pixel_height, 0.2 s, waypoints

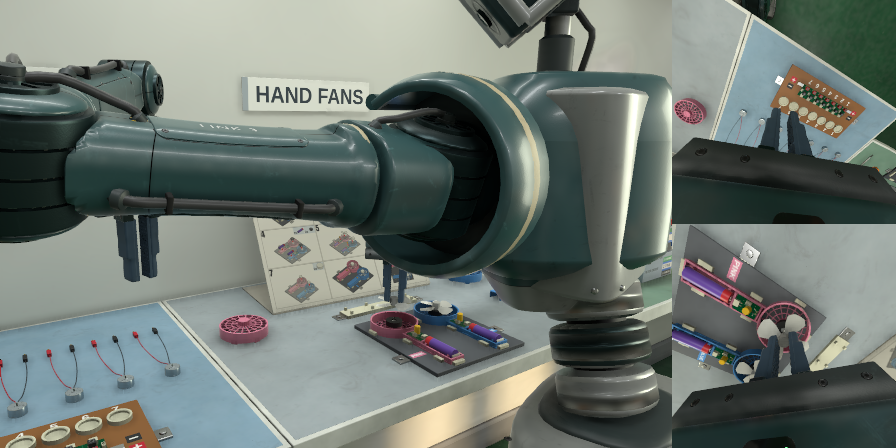R 114 339 942, -1 100 0, -98 -1 20, 15. L -233 184 598, -1 100 0, -66 0 -75, 12. Base. Camera 417, 0 21 98, 100 -1 0

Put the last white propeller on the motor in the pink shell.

R394295075500500500496 L139268233 B500500500
